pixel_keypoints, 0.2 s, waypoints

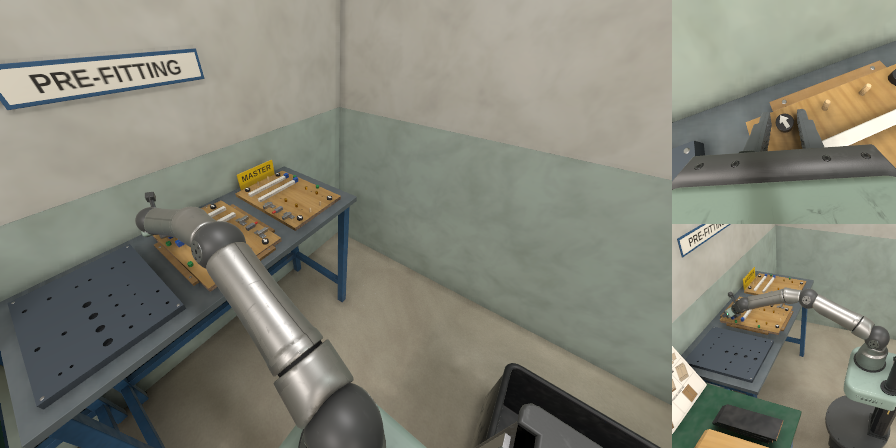R -617 10 926, -42 9 90, 84 -34 42, 33. Base. Camera 609, 0 -77 -63

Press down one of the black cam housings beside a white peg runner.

R324498501328505509334502493 B500500500
